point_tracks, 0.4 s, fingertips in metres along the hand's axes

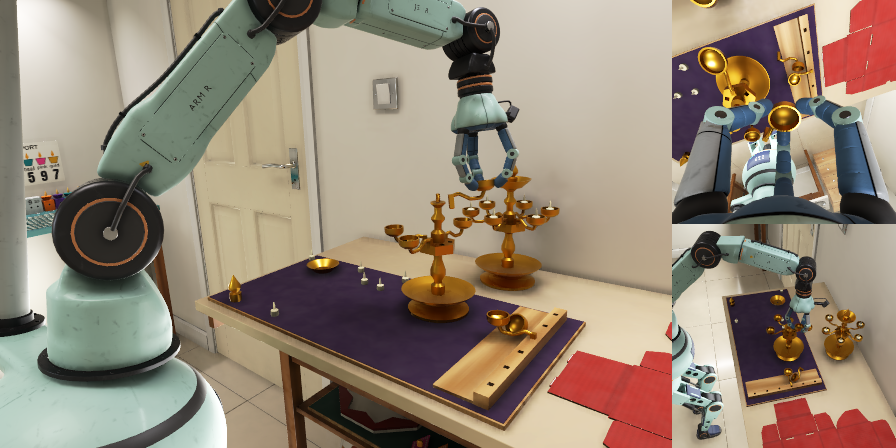R 262 -76 807, 12 99 9, 0 9 -100, 32, tips 0 -23 146, 21 11 146, -22 12 146. Base. Camera 418, -6 -97 -25
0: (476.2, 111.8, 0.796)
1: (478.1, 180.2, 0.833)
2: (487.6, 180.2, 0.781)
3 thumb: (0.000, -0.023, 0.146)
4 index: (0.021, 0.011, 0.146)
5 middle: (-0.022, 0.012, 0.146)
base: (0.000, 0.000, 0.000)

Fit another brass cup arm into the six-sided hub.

0: (473.9, 129.1, 0.828)
1: (481.4, 194.2, 0.853)
2: (480.8, 195.2, 0.818)
3 thumb: (0.000, -0.011, 0.141)
4 index: (0.005, 0.005, 0.139)
5 middle: (-0.005, 0.004, 0.138)
